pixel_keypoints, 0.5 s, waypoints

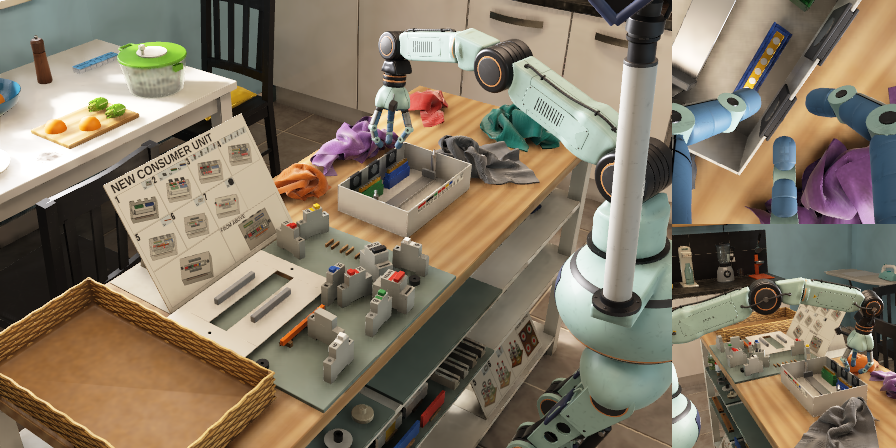R 141 -218 2114, -6 94 34, -83 -24 50, 36, tips 0 -27 146, 22 13 147, -23 13 147. Base. Camera 1074, 0 -84 -54

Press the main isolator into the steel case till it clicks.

R557353414567429416542415428t500489500i511506500m490506500 B500500500
